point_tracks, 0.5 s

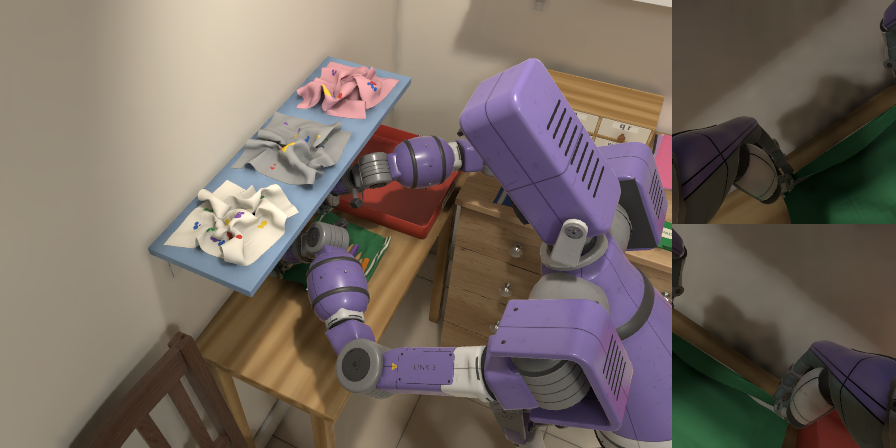R -35 -35 1558, -12 62 78, -88 -43 20, 0, tips 16 43 122, 21 55 125, 4 53 123, -12 50 121. L -125 99 1441, -11 61 78, 88 42 -21, 0, tips 16 -44 122, 20 -57 125, 4 -55 124, -12 -53 122. Base. Camera 1168, -4 -68 -73
0: (326.5, 176.9, 1.464)
1: (324.7, 210.7, 1.556)
2: (317.7, 207.3, 1.560)
3: (0.016, 0.043, 0.122)
4: (0.021, 0.055, 0.125)
5: (0.004, 0.053, 0.123)
6: (-0.012, 0.050, 0.121)
10: (283.6, 234.5, 1.347)
11: (284.9, 267.4, 1.439)
12: (277.5, 263.6, 1.443)
13: (0.016, -0.044, 0.122)
14: (0.020, -0.057, 0.125)
15: (0.004, -0.055, 0.124)
16: (-0.012, -0.053, 0.122)
base: (0.000, 0.000, 0.000)

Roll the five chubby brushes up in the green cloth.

0: (317.4, 177.9, 1.481)
1: (317.4, 211.6, 1.572)
2: (310.5, 208.4, 1.577)
3: (0.017, 0.053, 0.118)
4: (0.020, 0.046, 0.122)
5: (0.004, 0.052, 0.123)
10: (274.7, 235.5, 1.364)
11: (277.3, 268.2, 1.455)
12: (269.9, 264.6, 1.460)
13: (0.017, -0.053, 0.118)
14: (0.020, -0.049, 0.122)
15: (0.004, -0.054, 0.123)
16: (-0.012, -0.054, 0.122)
